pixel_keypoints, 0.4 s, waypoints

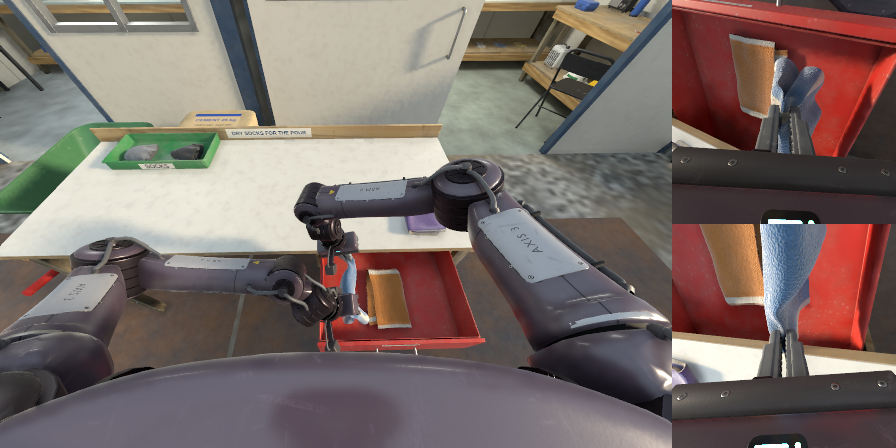R 35 105 713, 31 48 82, -95 19 25, 4. L 36 235 622, 40 36 84, -91 25 33, 10. Base. Head 0 54. Camera 1507, 0 -58 -81

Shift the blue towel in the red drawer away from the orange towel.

R555523513561546513556547509 L559617518564622511571620515 B500500500
